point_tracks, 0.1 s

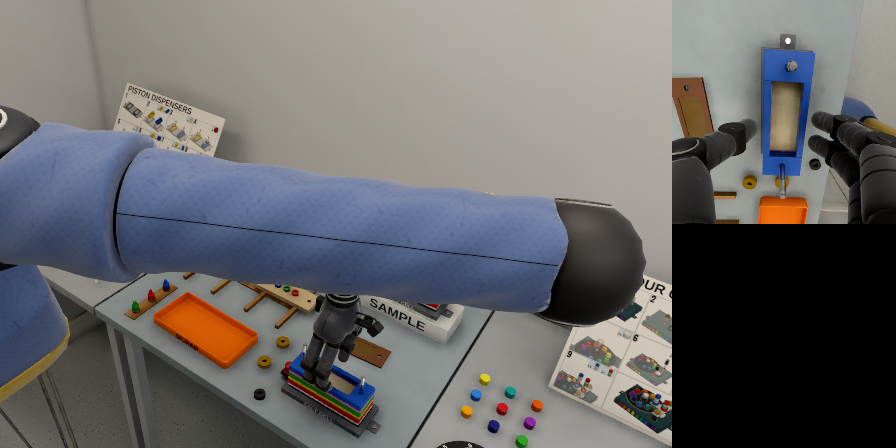R -7 279 1092, -10 83 55, -55 42 -73, 59, tips 0 -42 176, 15 40 178, -15 40 178. Base. Camera 948, 7 -82 -56
0: (337.7, 320.1, 1.027)
1: (342.5, 353.3, 1.121)
2: (320.2, 377.6, 1.063)
3: (0.000, -0.042, 0.176)
4: (0.015, 0.040, 0.178)
5: (-0.015, 0.040, 0.178)
base: (0.000, 0.000, 0.000)

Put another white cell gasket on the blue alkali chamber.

0: (330.3, 296.3, 1.027)
1: (335.7, 331.5, 1.121)
2: (313.1, 354.8, 1.063)
